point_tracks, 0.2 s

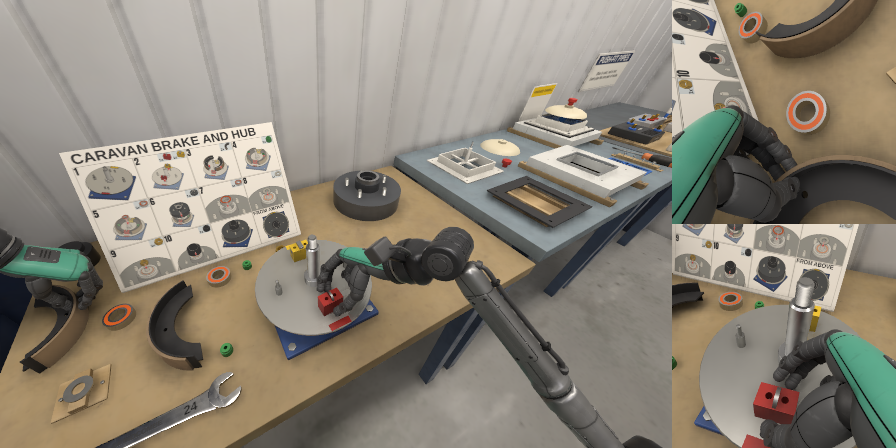R -7 131 468, -48 80 35, -46 -57 68, 39, tips 15 20 124, 23 74 126, 6 73 125, -10 40 66, -22 39 60. L -505 155 503, -22 82 53, -82 14 -55, 1, tips 16 -39 123, 21 -56 124, 4 -54 125, -12 -52 122, -27 -54 109. Base. Head -8 32. Camera 491, 2 -77 -64
0: (366.0, 244.2, 0.426)
1: (338.8, 308.7, 0.448)
2: (324.2, 283.9, 0.488)
3: (0.015, 0.020, 0.124)
4: (0.023, 0.074, 0.126)
5: (0.006, 0.073, 0.125)
6: (-0.010, 0.040, 0.066)
7: (-0.022, 0.039, 0.060)
10: (52.2, 256.5, 0.439)
11: (67.1, 304.5, 0.497)
12: (82.0, 301.1, 0.509)
13: (0.016, -0.039, 0.123)
14: (0.021, -0.056, 0.124)
15: (0.004, -0.054, 0.125)
16: (-0.012, -0.052, 0.122)
17: (-0.027, -0.054, 0.109)
base: (0.000, 0.000, 0.000)
head: (-0.145, 0.554)

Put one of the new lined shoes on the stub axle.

0: (366.1, 244.4, 0.426)
1: (338.9, 308.7, 0.448)
2: (324.3, 284.0, 0.488)
3: (0.015, 0.019, 0.124)
7: (-0.021, 0.039, 0.059)
10: (52.5, 256.4, 0.439)
11: (67.6, 304.3, 0.498)
12: (81.8, 301.2, 0.509)
13: (0.018, -0.058, 0.114)
14: (0.020, -0.047, 0.121)
15: (0.004, -0.048, 0.122)
